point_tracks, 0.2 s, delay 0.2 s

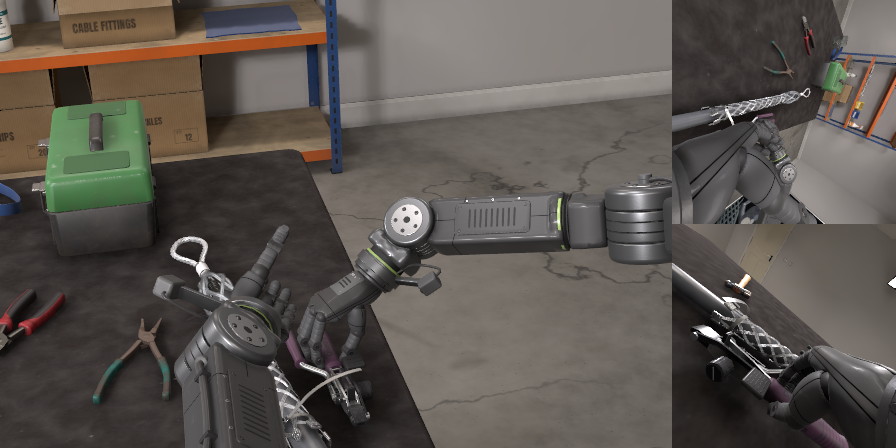R -7 175 1398, -13 95 29, -93 -1 -37, 18, tips 13 23 104, 18 54 105, 3 53 105, -10 53 102, -24 51 91. L -65 39 1126, 36 -73 59, 20 -56 -81, 81, tips 12 10 103, 18 -89 104, 4 -89 105, -10 -90 102, -23 -88 86. Camera 802, -4 -90 -44
0: (342.0, 271.8, 1.363)
1: (343.3, 358.6, 1.405)
2: (316.1, 359.6, 1.391)
3: (0.013, 0.023, 0.104)
4: (0.018, 0.054, 0.105)
5: (0.003, 0.053, 0.105)
6: (-0.010, 0.053, 0.102)
7: (-0.024, 0.051, 0.091)
10: (224.3, 352.5, 1.056)
11: (280.4, 233.6, 1.086)
12: (265.1, 285.0, 1.167)
13: (0.012, 0.010, 0.103)
14: (0.018, -0.089, 0.104)
15: (0.004, -0.089, 0.105)
16: (-0.010, -0.090, 0.102)
17: (-0.023, -0.088, 0.086)

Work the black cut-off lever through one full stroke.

0: (341.7, 282.0, 1.369)
1: (337.4, 368.1, 1.409)
2: (320.9, 368.7, 1.401)
3: (0.014, 0.053, 0.091)
4: (0.017, 0.039, 0.100)
5: (0.004, 0.047, 0.102)
6: (-0.010, 0.050, 0.101)
10: (225.0, 352.1, 1.055)
11: (281.2, 233.2, 1.086)
12: (265.8, 284.7, 1.167)
13: (0.012, 0.011, 0.103)
14: (0.018, -0.089, 0.105)
15: (0.004, -0.090, 0.105)
16: (-0.010, -0.089, 0.102)
